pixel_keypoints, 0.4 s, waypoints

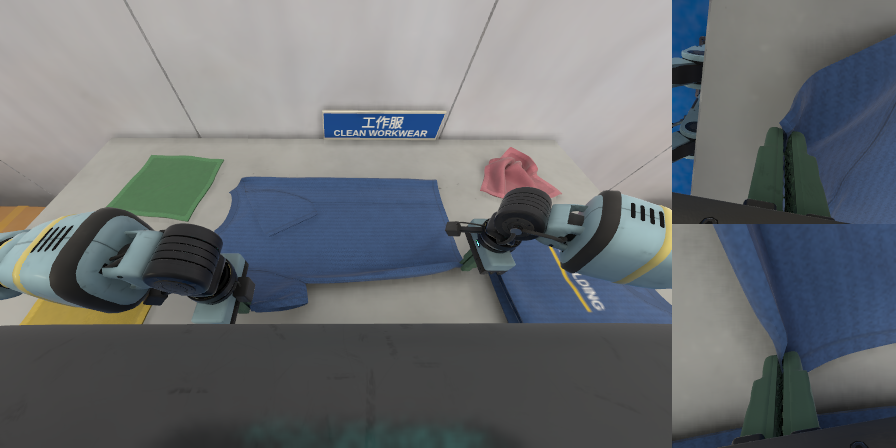R 321 101 564, 0 57 82, 1 -82 57, 2. L -185 164 458, 1 57 82, 0 -82 57, 4. Base. Head 0 55. Camera 1360, 0 -57 -82

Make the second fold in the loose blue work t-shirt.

R657512486631556492629547485 L376544461406575474403597465
